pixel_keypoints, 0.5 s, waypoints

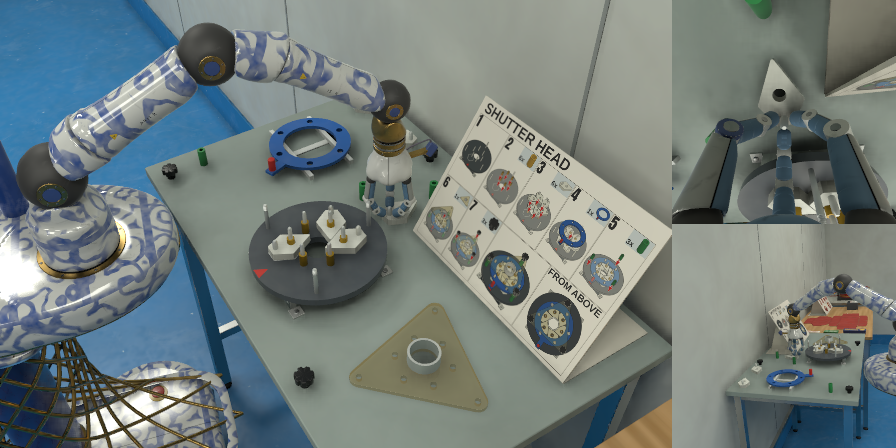R 106 -33 1423, 5 72 69, -10 69 -72, 15, tips 0 -15 147, 14 8 147, -13 8 147. Base. Camera 994, -4 -72 -69

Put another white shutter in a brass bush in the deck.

R552405502552470498551480505t500509498i490494496m512493496 B500500500
